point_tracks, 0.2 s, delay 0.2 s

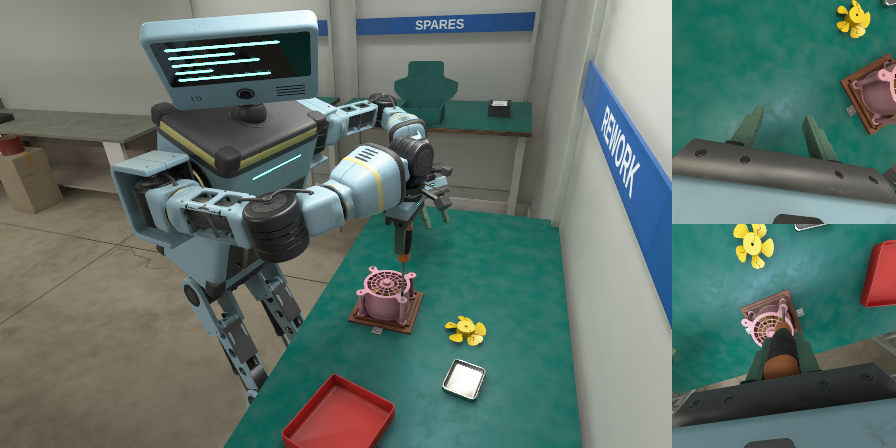R 148 46 967, 1 86 50, -47 45 -76, 29. L 291 -7 1261, 28 96 4, -89 27 -38, 55. Base. Camera 751, -6 -87 -49
0: (405.8, 195.0, 0.907)
1: (405.6, 238.3, 0.986)
2: (397.7, 249.1, 0.949)
10: (424.7, 180.5, 1.256)
11: (425.2, 224.2, 1.247)
12: (446.1, 217.2, 1.275)
base: (0.000, 0.000, 0.000)

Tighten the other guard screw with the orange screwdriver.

0: (405.1, 193.9, 0.912)
1: (398.8, 242.0, 0.974)
2: (403.8, 246.0, 0.958)
10: (424.6, 180.7, 1.256)
11: (425.1, 224.4, 1.247)
12: (446.0, 217.4, 1.275)
